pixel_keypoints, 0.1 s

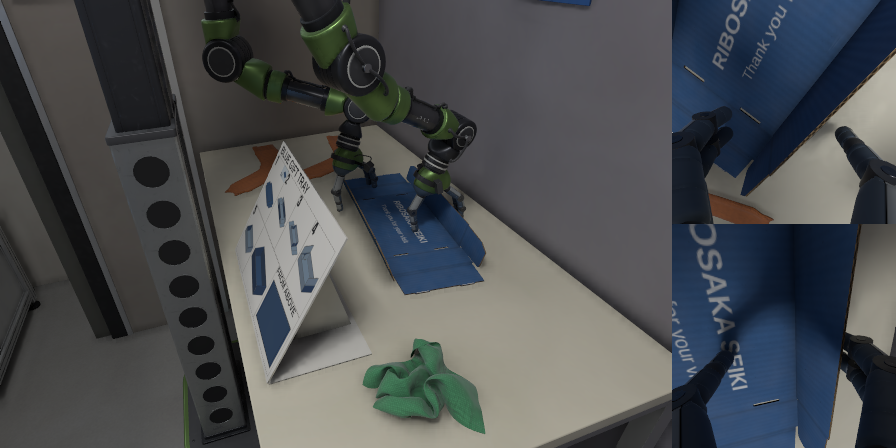R 259 -14 1119, 24 79 56, 94 -34 8, 103, tips 0 -62 145, 12 58 147, -12 58 146. L 55 -84 1211, 22 73 65, -72 57 -40, 107, tips 0 63 146, 12 -61 147, -12 -61 147. Base. Camera 625, -4 -85 -53

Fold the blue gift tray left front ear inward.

R592436503578507504619482501t500503501i500501500m500501501 L507388528497461522530422530t500506500i500492499m500493499 B500500500
